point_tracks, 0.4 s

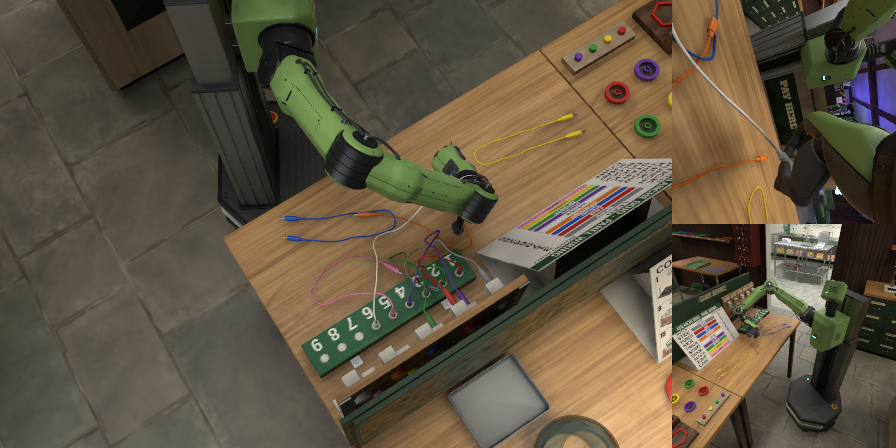R 277 -137 1761, 42 -21 89, -75 -62 21, 0, tips 18 36 105, 19 56 107, 6 45 63, -10 43 55. Base. Camera 2512, -6 -36 -93
0: (441.6, 170.1, 1.655)
1: (460.7, 165.0, 1.759)
2: (453.7, 159.6, 1.763)
3: (0.018, 0.036, 0.105)
4: (0.019, 0.056, 0.107)
5: (0.006, 0.045, 0.063)
6: (-0.010, 0.043, 0.055)
base: (0.000, 0.000, 0.000)

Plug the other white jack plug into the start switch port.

0: (442.3, 162.3, 1.619)
1: (461.7, 157.7, 1.723)
2: (454.6, 152.2, 1.727)
3: (0.020, 0.055, 0.094)
4: (0.023, 0.038, 0.094)
6: (-0.010, 0.043, 0.056)
